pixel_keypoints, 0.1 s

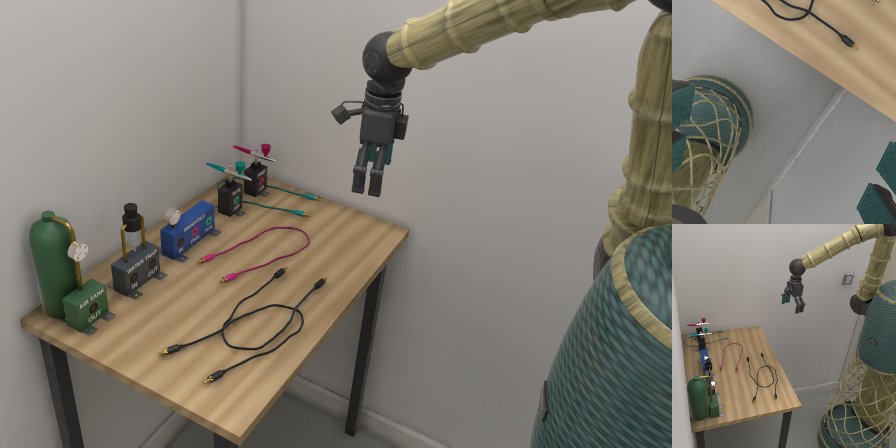R 67 -88 1239, -9 82 57, 22 -54 81, 112. Base. Camera 1856, 9 -82 -57

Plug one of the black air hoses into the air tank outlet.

R544342500529455500540404500 B519501541
